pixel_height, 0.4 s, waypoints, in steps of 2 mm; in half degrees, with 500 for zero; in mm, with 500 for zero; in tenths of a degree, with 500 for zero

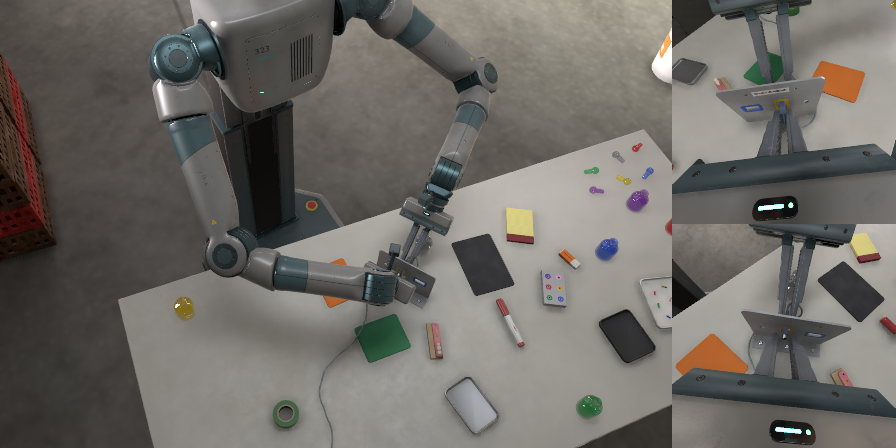R 214 1447 713, 28 82 50, 87 0 -49, 21. L 240 1455 759, -34 71 -61, -87 1 49, 10. Base. Camera 2379, 3 86 52, 100 -4 0

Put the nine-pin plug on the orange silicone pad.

R396276466 L402266462500500500490 B500500500
